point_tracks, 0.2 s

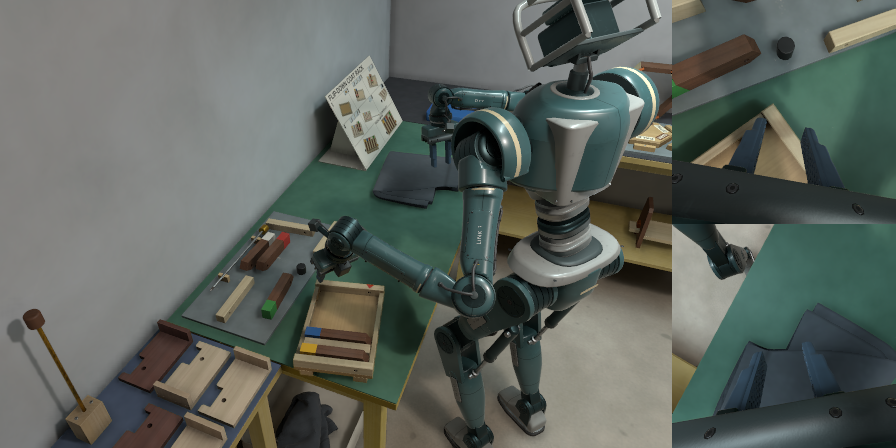R 332 -198 1645, 10 89 45, -93 25 -27, 40. L -19 126 1325, -19 51 84, 85 -35 40, 40. Base. Camera 989, -3 -80 -60
0: (439.6, 123.4, 1.590)
1: (448.4, 158.3, 1.653)
2: (431.6, 162.4, 1.636)
10: (336.7, 250.9, 1.224)
11: (337.5, 268.1, 1.337)
12: (317.6, 277.2, 1.313)
base: (0.000, 0.000, 0.000)

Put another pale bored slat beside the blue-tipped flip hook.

0: (439.6, 123.4, 1.590)
1: (448.4, 158.3, 1.653)
2: (431.7, 162.3, 1.636)
10: (330.1, 239.8, 1.262)
11: (336.8, 255.3, 1.376)
12: (315.1, 260.3, 1.364)
